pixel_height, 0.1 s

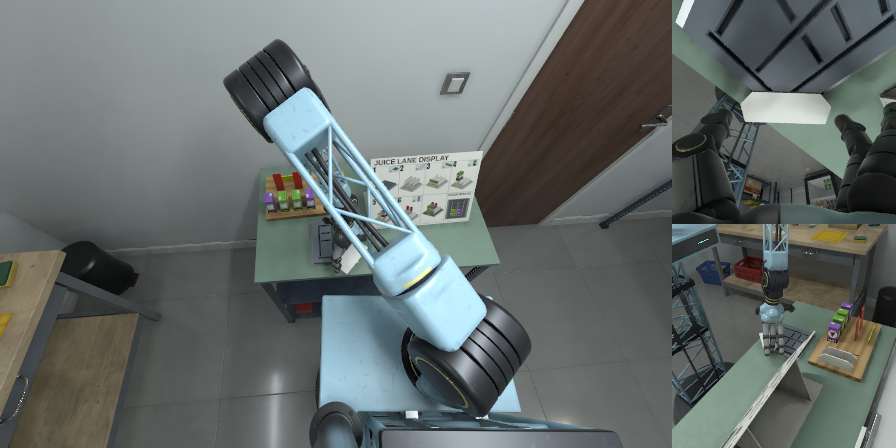R 57 1011 446, 15 98 -15, 64 1 77, 142, tips 0 -83 176, 30 125 157, 0 82 179, -30 125 157. Base. Camera 1070, 0 87 49, 100 0 0

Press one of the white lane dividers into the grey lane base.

R350251059493499491510t500494500i500500500m500505499r500500500 B500500500
